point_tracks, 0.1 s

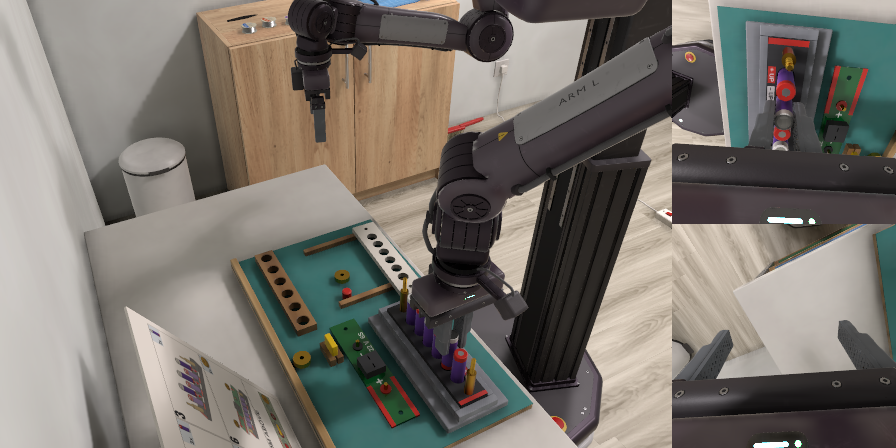R -37 -207 1177, 4 79 62, 11 61 -79, 110. L 157 160 798, 4 79 61, -90 29 -32, 17. Base. Camera 717, -3 -79 -61
0: (313.3, 63.7, 1.103)
1: (314.0, 106.0, 1.228)
2: (319.8, 136.2, 1.126)
10: (458.1, 275.7, 0.724)
11: (438.4, 344.6, 0.792)
12: (461.0, 335.1, 0.804)
base: (0.000, 0.000, 0.000)

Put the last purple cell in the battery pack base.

0: (313.4, 63.7, 1.103)
1: (314.1, 106.0, 1.228)
2: (319.8, 136.2, 1.126)
10: (457.7, 280.6, 0.730)
11: (443.4, 346.4, 0.800)
12: (455.5, 341.3, 0.807)
